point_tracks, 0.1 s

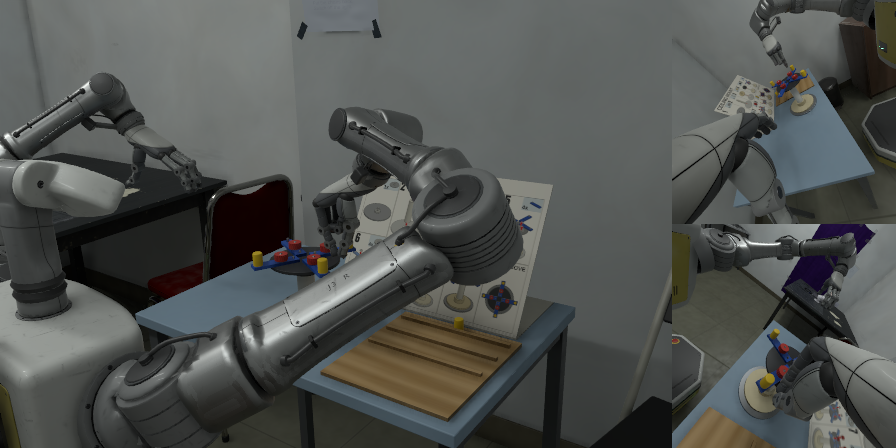R 4 44 1167, 4 95 31, -79 -16 59, 0, tips 17 41 134, 18 57 135, 6 47 77, -11 44 68. L -393 -72 1481, 5 95 31, -92 -7 37, 104, tips 6 35 118, 25 -136 118, 7 -137 118, -12 -138 114. Base. Camera 611, -5 -95 -31
0: (333.9, 181.5, 1.129)
1: (341.6, 249.1, 1.161)
2: (332.5, 247.0, 1.173)
3: (0.017, 0.041, 0.134)
4: (0.018, 0.057, 0.135)
5: (0.006, 0.047, 0.077)
6: (-0.011, 0.044, 0.068)
10: (150.6, 136.9, 1.444)
11: (135.1, 188.9, 1.504)
12: (181.2, 192.1, 1.458)
13: (0.006, 0.035, 0.118)
14: (0.025, -0.136, 0.118)
15: (0.007, -0.137, 0.118)
16: (-0.012, -0.138, 0.114)
base: (0.000, 0.000, 0.000)

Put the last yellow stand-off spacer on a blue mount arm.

0: (363.5, 194.4, 1.151)
1: (374.1, 261.3, 1.178)
2: (357.5, 257.4, 1.199)
3: (0.015, 0.028, 0.134)
4: (0.016, 0.073, 0.135)
5: (0.006, 0.047, 0.080)
6: (-0.011, 0.044, 0.070)
10: (150.7, 137.3, 1.445)
11: (135.2, 189.3, 1.505)
12: (181.2, 192.5, 1.459)
13: (0.006, 0.035, 0.117)
